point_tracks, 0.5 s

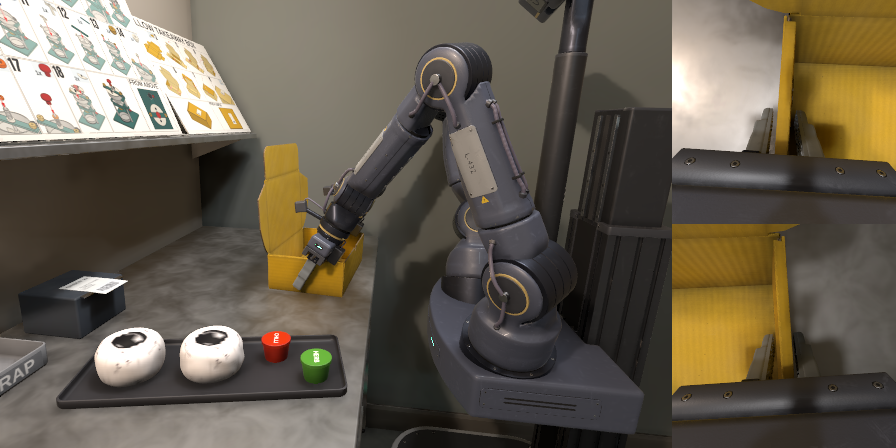R -16 70 1130, -47 79 38, 22 -32 92, 21. L -76 127 891, -51 82 24, 23 -13 96, 24. Base. Camera 365, 3 -97 -24
0: (350.0, 213.6, 1.084)
1: (327.4, 250.7, 1.111)
2: (330.8, 245.2, 1.149)
10: (328.2, 235.8, 0.863)
11: (303.6, 277.6, 0.912)
12: (297.3, 282.8, 0.870)
base: (0.000, 0.000, 0.000)

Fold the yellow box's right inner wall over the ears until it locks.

0: (350.0, 211.2, 1.080)
1: (327.2, 246.9, 1.115)
2: (329.7, 243.0, 1.141)
10: (328.2, 237.9, 0.864)
11: (302.9, 279.2, 0.913)
12: (296.7, 284.4, 0.870)
